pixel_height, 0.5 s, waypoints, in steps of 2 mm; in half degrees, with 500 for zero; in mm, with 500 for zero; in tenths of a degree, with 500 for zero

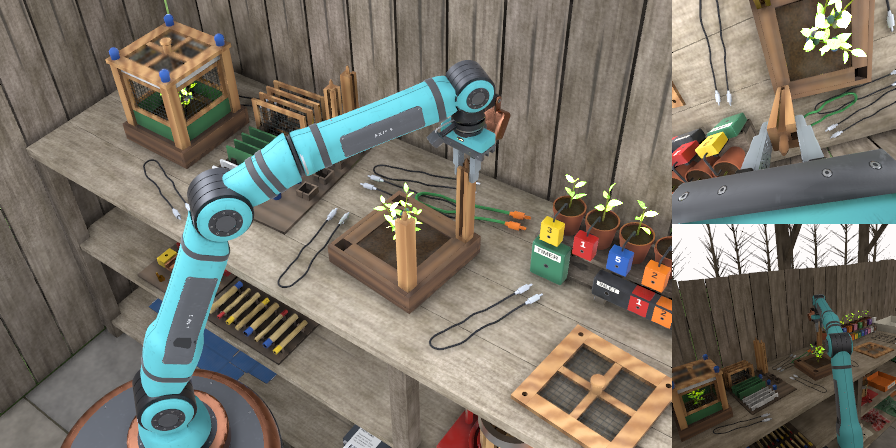R 182 1198 1403, 0 100 0, -71 0 71, 30. Base. Camera 2298, -6 69 73, 100 9 0

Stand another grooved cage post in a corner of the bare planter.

R466175545500500500488 B500500500
